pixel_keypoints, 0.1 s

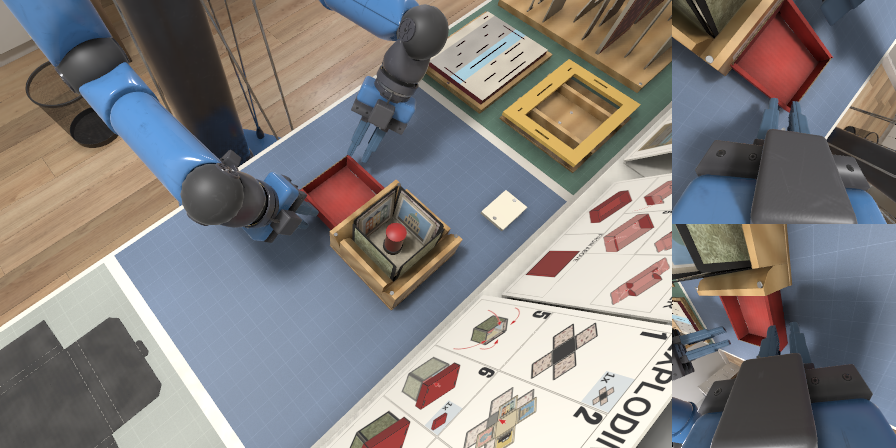R -55 -15 727, 44 10 89, -60 77 21, 18. L 44 -134 774, -38 67 63, -90 -41 -10, 18. Base. Camera 694, -1 -45 -89

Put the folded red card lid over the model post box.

R414488518471474498462500506 L563304508521383497538395506 B500500500
